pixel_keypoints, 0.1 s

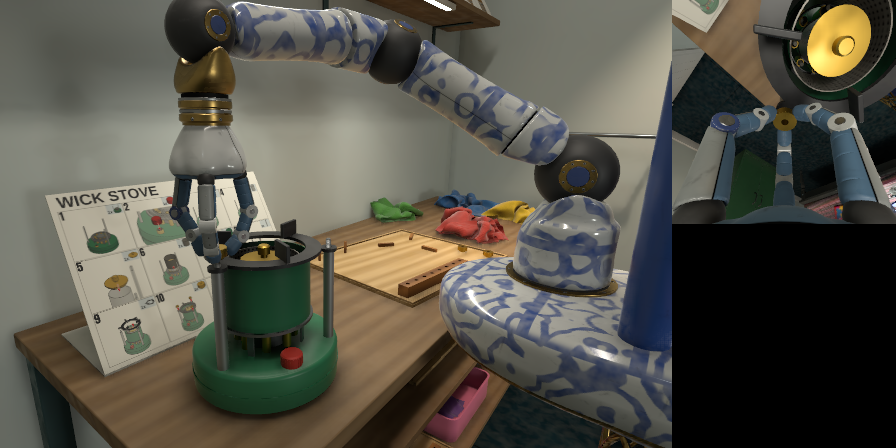R -152 29 520, -1 97 24, 94 9 -33, 21, tips 0 -18 146, 17 10 146, -15 10 147. Base. Camera 394, 1 -97 -25

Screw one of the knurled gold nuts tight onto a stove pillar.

R373395504371537499388540509t500509496i488494495m511492494 B500500500
